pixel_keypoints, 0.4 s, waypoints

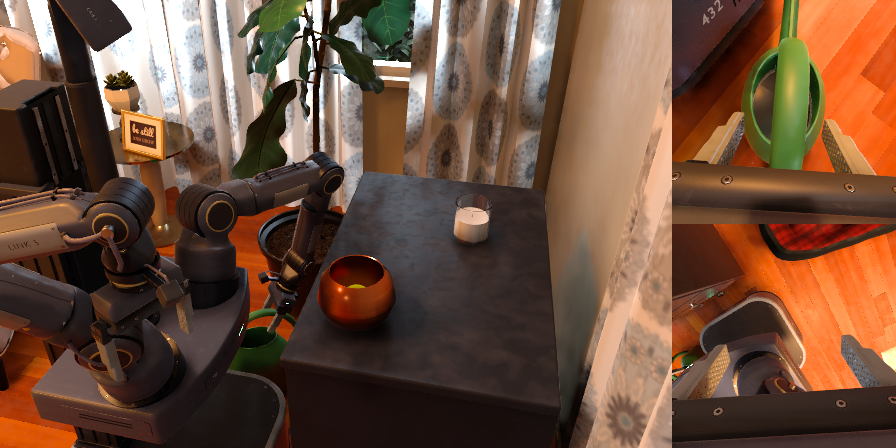R -260 174 864, 1 84 54, -63 42 -65, 110. L -204 289 1842, -45 82 34, -32 -51 80, 76. Camera 1494, -1 -84 -54

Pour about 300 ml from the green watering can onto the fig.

R301581500 L445605505424637505432667505
